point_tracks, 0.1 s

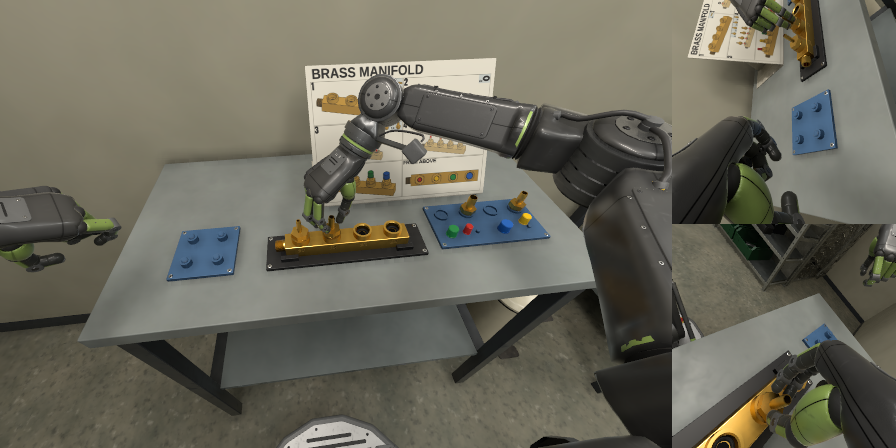R -7 -6 525, 1 68 73, -86 38 -34, 17, tips 15 31 124, 24 63 125, 6 63 125, -10 41 66, -21 39 59. L -368 40 405, -23 41 88, -80 44 -41, 22, tips 17 -21 106, 17 -73 107, 6 -43 74, -10 -40 66, -21 -39 60. Base. Head -7 47. Camera 1346, 0 -68 -74
0: (329.6, 167.4, 0.437)
1: (339.5, 216.3, 0.531)
2: (322.5, 223.6, 0.518)
3: (0.015, 0.031, 0.124)
4: (0.024, 0.063, 0.125)
5: (0.006, 0.063, 0.125)
6: (-0.010, 0.041, 0.066)
7: (-0.021, 0.039, 0.059)
10: (19.1, 213.9, 0.299)
11: (65.5, 257.1, 0.396)
12: (99.0, 243.3, 0.413)
13: (0.017, -0.021, 0.106)
14: (0.017, -0.073, 0.107)
15: (0.006, -0.043, 0.074)
16: (-0.010, -0.040, 0.066)
17: (-0.021, -0.039, 0.060)
base: (0.000, 0.000, 0.000)
head: (-0.122, 0.826)

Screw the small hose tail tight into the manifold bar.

0: (329.0, 168.5, 0.437)
1: (335.6, 214.3, 0.536)
2: (325.0, 226.6, 0.515)
10: (19.0, 213.9, 0.299)
11: (65.5, 257.1, 0.396)
12: (99.1, 243.3, 0.413)
head: (-0.123, 0.825)
